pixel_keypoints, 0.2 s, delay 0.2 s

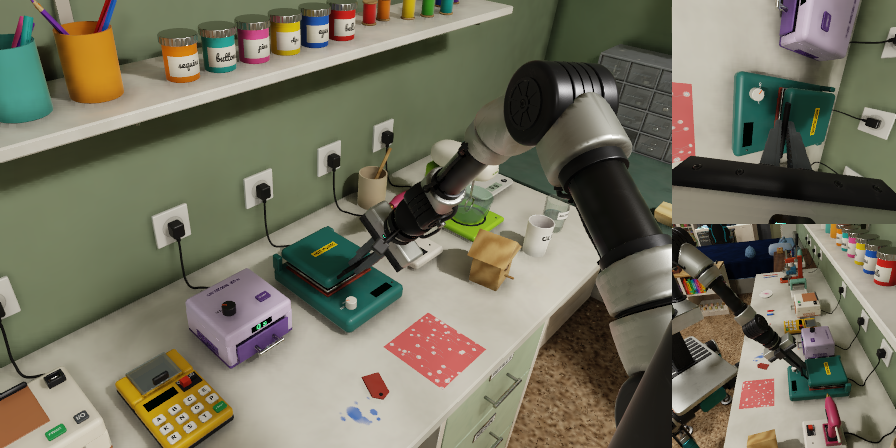R 47 86 1177, -42 45 79, -56 -81 16, 10. Camera 843, 2 -83 -56

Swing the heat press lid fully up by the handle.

R539471483513515486507501485
